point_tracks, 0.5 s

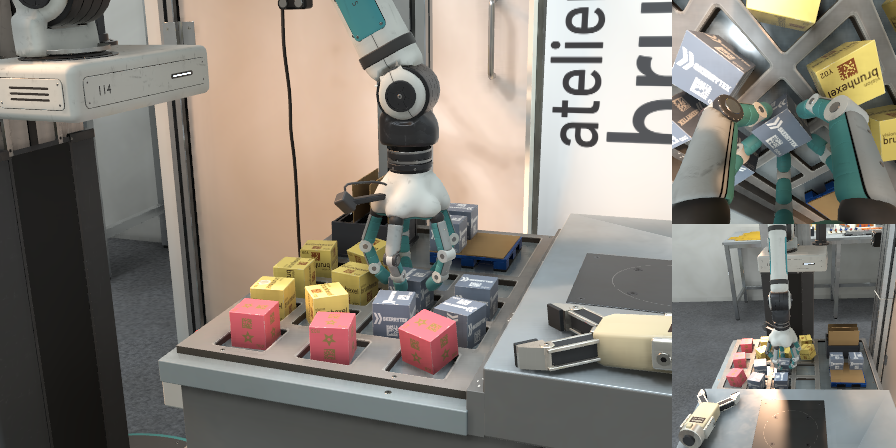R 105 69 1165, 4 96 28, 48 -27 83, 55, tips 0 -34 147, 34 -11 147, 21 29 146, -21 29 147, -34 -11 147. Base. Camera 446, -4 -96 -28
0: (409.3, 189.0, 1.131)
1: (399.6, 281.9, 1.134)
2: (421.6, 264.7, 1.196)
3: (0.000, -0.034, 0.147)
4: (0.034, -0.011, 0.147)
5: (0.021, 0.029, 0.146)
6: (-0.021, 0.029, 0.147)
7: (-0.034, -0.011, 0.147)
base: (0.000, 0.000, 0.000)

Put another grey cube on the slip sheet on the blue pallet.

0: (409.0, 191.5, 1.132)
1: (402.6, 281.8, 1.144)
2: (418.4, 269.3, 1.188)
3: (0.000, -0.021, 0.143)
4: (0.019, -0.007, 0.142)
5: (0.012, 0.016, 0.141)
6: (-0.013, 0.016, 0.141)
7: (-0.017, -0.005, 0.141)
